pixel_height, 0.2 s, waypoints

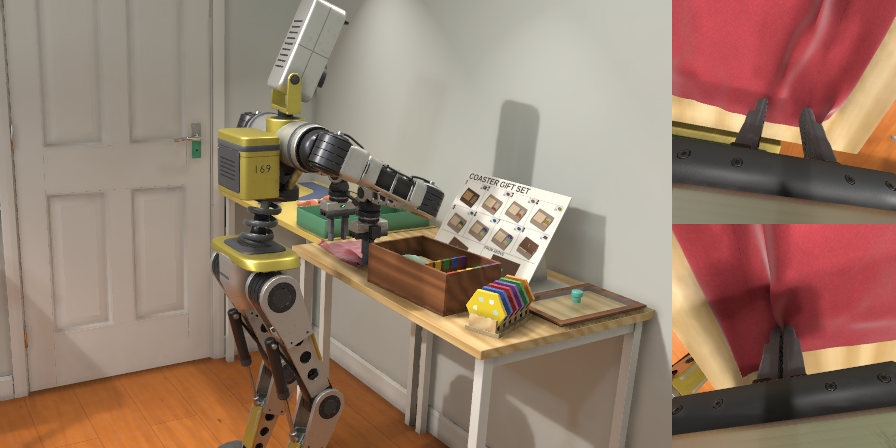R 119 673 2204, 1 100 0, 86 -1 51, 2. L 28 655 2386, 0 100 0, -86 0 -52, 37. Base. Camera 686, 1 25 97, 100 -4 0

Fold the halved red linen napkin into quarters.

R366259010500500500502 L337240017500500500500 B500500500
